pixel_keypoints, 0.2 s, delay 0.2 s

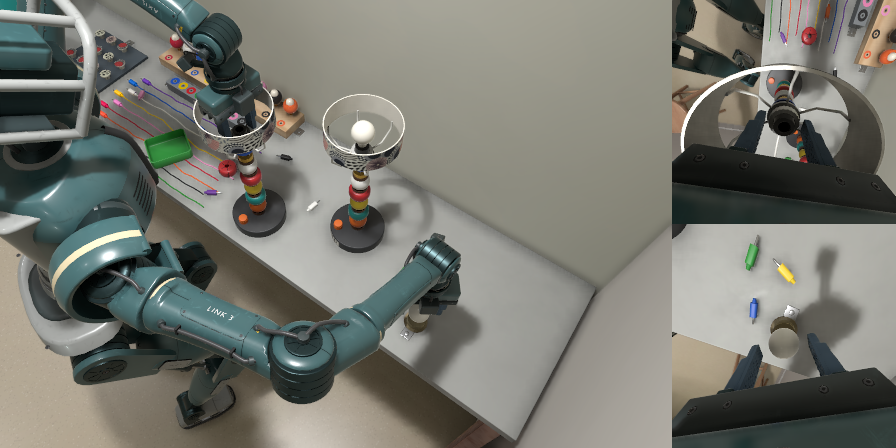R 170 170 1014, 1 53 85, 100 1 -1, 64. L -185 -179 966, 0 53 85, 65 -64 40, 50. Base. Camera 1026, -1 -53 -85

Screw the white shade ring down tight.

R592586500 L392288501412348497394371505 B500500500
